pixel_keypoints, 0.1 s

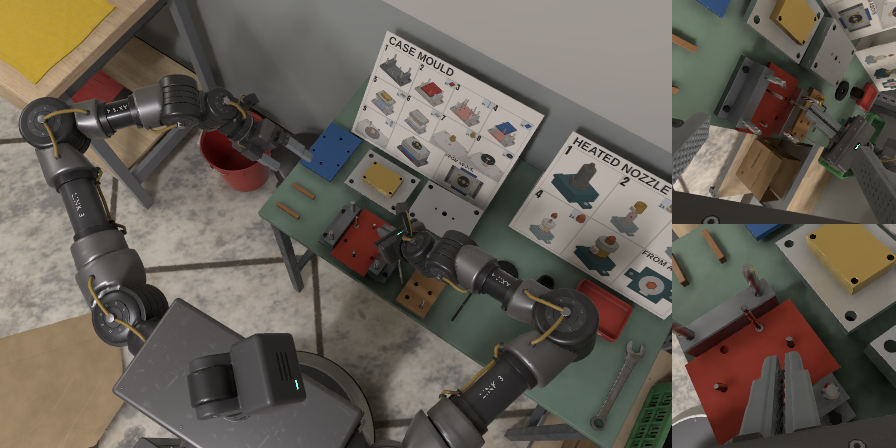R 115 17 1323, -33 -22 92, 84 -51 18, 4. L -102 -142 1246, 70 43 58, 67 -9 -74, 110. Base. Camera 1347, -2 -37 -93

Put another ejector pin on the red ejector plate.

R569532509544515509550509508 L412362499 B500500500
